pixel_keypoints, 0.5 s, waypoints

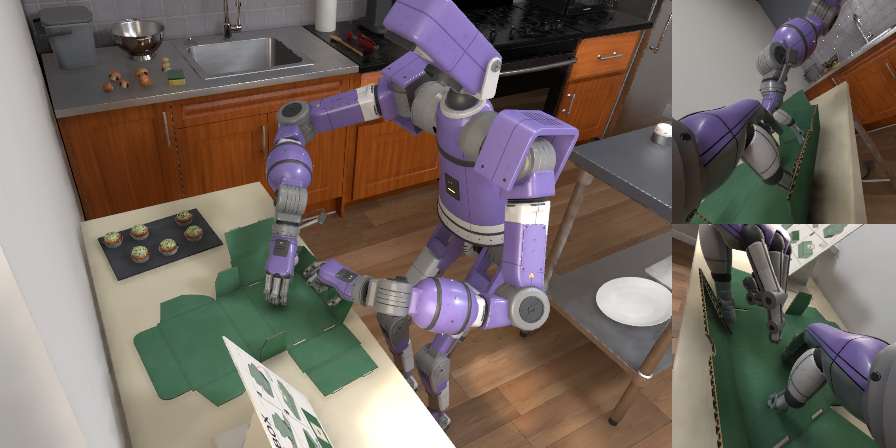R -122 161 1280, -5 80 60, -19 59 -79, 59, tips 15 8 124, 20 84 125, 4 81 124, -12 84 122. L -39 148 1236, -51 44 74, 64 77 -2, 48, tips 14 -4 124, 15 -91 125, 6 -44 74, -10 -41 66. Base. Camera 1772, 5 -80 -60

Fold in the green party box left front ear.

R449547510453589505446616514t501509500i500497501m500501501r500500500 L508568496490611497473582496t504500500m500500500r500500500 B500500500
